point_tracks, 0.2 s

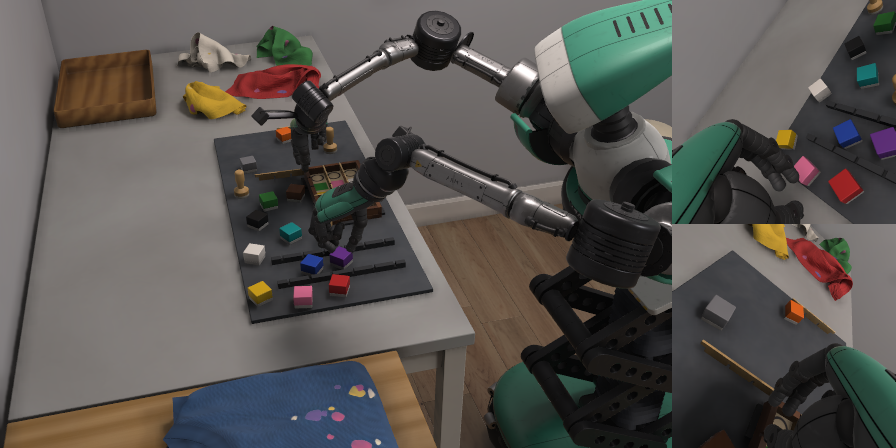R -68 -132 1707, 5 80 59, -18 -58 80, 15, tips 15 32 124, 24 62 125, 6 62 125, -10 40 66, -21 39 60. L 9 33 1335, 4 82 57, 96 13 -26, 15, tips 15 -32 125, 24 -62 126, 6 -62 125, -10 -40 66, -21 -39 59. Base. Camera 1721, -4 -82 -56
0: (298.8, 111.2, 1.636)
1: (304.2, 165.4, 1.693)
2: (301.8, 156.9, 1.721)
3: (0.015, 0.032, 0.124)
4: (0.024, 0.062, 0.125)
5: (0.006, 0.062, 0.125)
6: (-0.010, 0.040, 0.066)
7: (-0.021, 0.039, 0.060)
10: (337.6, 181.3, 1.267)
11: (350.8, 244.0, 1.330)
12: (330.6, 241.2, 1.339)
13: (0.015, -0.032, 0.125)
14: (0.024, -0.062, 0.126)
15: (0.006, -0.062, 0.125)
16: (-0.010, -0.040, 0.066)
17: (-0.021, -0.039, 0.059)
base: (0.000, 0.000, 0.000)

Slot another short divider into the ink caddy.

0: (282.5, 106.0, 1.662)
1: (287.9, 159.8, 1.718)
2: (285.9, 151.8, 1.746)
3: (0.014, 0.032, 0.124)
6: (-0.010, 0.041, 0.066)
7: (-0.021, 0.039, 0.059)
10: (337.6, 181.3, 1.267)
11: (350.9, 244.0, 1.330)
12: (330.5, 241.2, 1.339)
13: (0.015, -0.032, 0.124)
16: (-0.010, -0.040, 0.065)
